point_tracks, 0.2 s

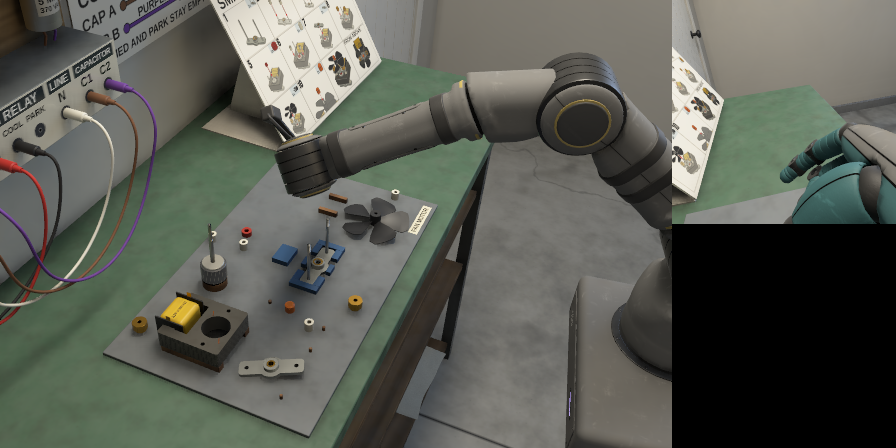R -40 -104 1082, -46 7 88, 82 -34 46, 41, tips 13 2 106, 13 74 105, 5 36 62. Base. Camera 1608, 3 -77 -63
0: (346.7, 139.1, 0.976)
1: (290.6, 159.3, 1.068)
2: (325.0, 147.1, 1.096)
3: (0.013, 0.002, 0.106)
4: (0.013, 0.074, 0.105)
5: (0.005, 0.036, 0.062)
base: (0.000, 0.000, 0.000)

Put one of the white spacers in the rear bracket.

0: (337.5, 167.4, 0.953)
1: (279.4, 187.4, 1.041)
2: (308.2, 174.4, 1.068)
3: (0.013, 0.006, 0.104)
4: (0.013, 0.063, 0.106)
